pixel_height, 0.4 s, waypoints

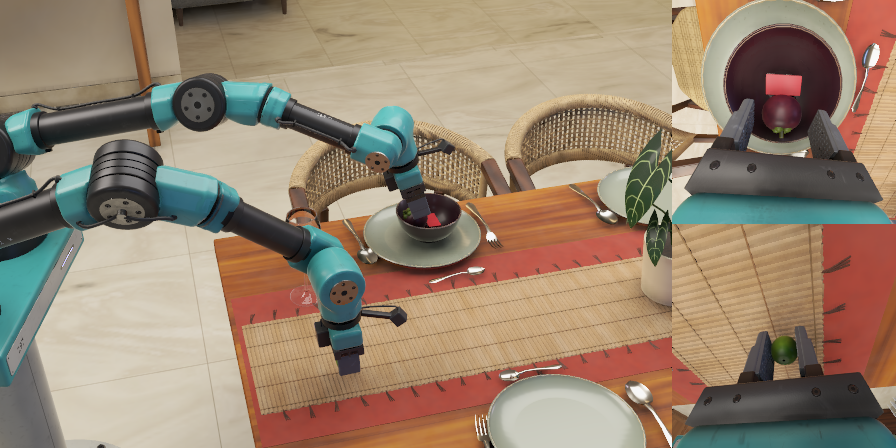R -16 1123 1210, 7 100 2, 20 0 -98, 28. L 142 1063 1640, 30 95 3, 12 0 -99, 68. Camera 1163, -2 56 83, 100 3 0

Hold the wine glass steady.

R339320114501502496499 L395184149493520492507
